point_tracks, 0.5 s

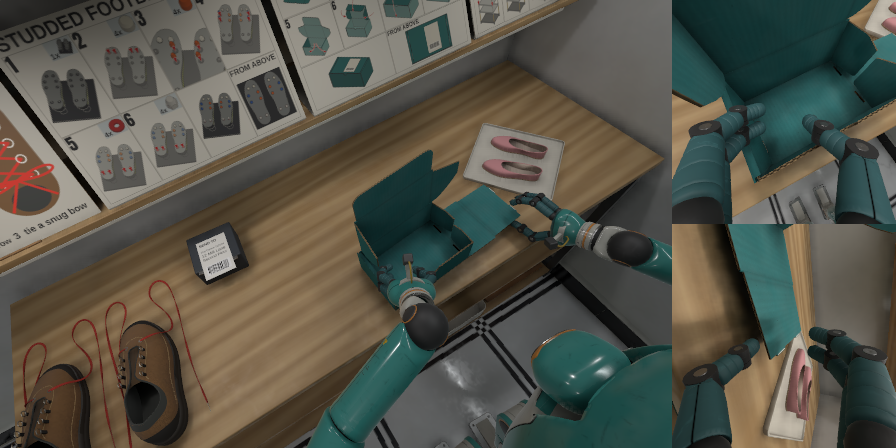R 459 -27 897, -59 -33 73, -22 -81 -55, 54, tips 0 -36 146, 12 35 147, -12 35 146. L 148 106 790, 3 -23 97, 99 -10 -6, 40, tips 0 29 146, 12 -28 147, -12 -28 147. Base. Camera 1636, -10 -54 -84
0: (568.1, 228.5, 0.808)
1: (516.2, 223.9, 0.917)
2: (517.9, 199.8, 0.876)
3: (0.000, -0.036, 0.146)
4: (0.012, 0.035, 0.147)
5: (-0.012, 0.035, 0.146)
10: (411.4, 294.1, 0.673)
11: (415.5, 269.7, 0.788)
12: (388.2, 272.2, 0.792)
13: (0.000, 0.029, 0.146)
14: (0.012, -0.028, 0.147)
15: (-0.012, -0.028, 0.147)
base: (0.000, 0.000, 0.000)

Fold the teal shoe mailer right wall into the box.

0: (558.8, 220.5, 0.821)
1: (508.8, 216.9, 0.930)
2: (510.0, 192.8, 0.889)
10: (410.6, 294.6, 0.676)
11: (415.1, 270.3, 0.791)
12: (387.9, 272.9, 0.795)
13: (0.000, 0.030, 0.146)
15: (-0.012, -0.030, 0.147)
